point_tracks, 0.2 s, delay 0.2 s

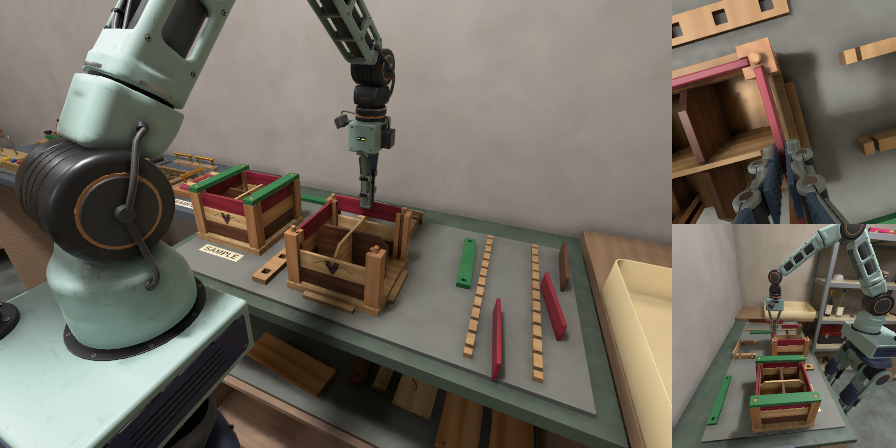R 74 -59 794, 1 87 49, 45 -44 78, 6. Base. Camera 496, -1 -88 -48
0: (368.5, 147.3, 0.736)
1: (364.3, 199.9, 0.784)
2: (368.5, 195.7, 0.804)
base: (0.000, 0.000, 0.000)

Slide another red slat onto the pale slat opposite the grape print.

0: (368.2, 154.3, 0.742)
1: (364.3, 205.7, 0.792)
2: (368.1, 201.6, 0.811)
